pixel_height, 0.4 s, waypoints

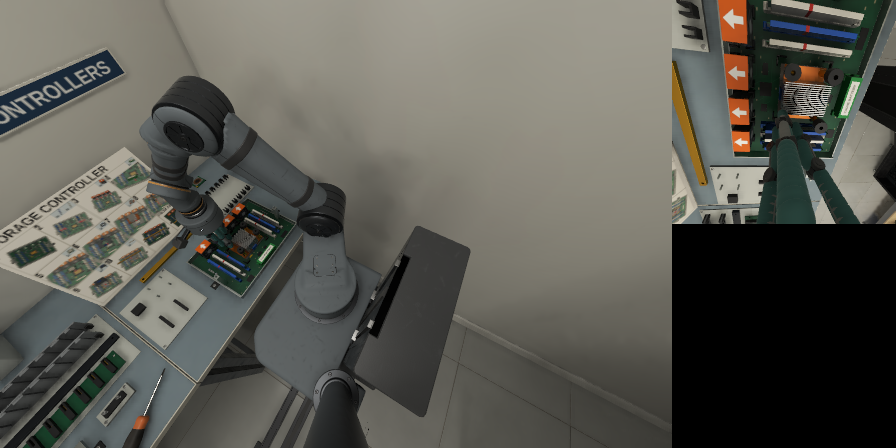R -371 685 334, 0 100 0, 94 0 34, 20. Base. Camera 752, 0 86 51, 100 0 0

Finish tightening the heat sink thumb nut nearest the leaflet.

R226240068500589500492 B500500500
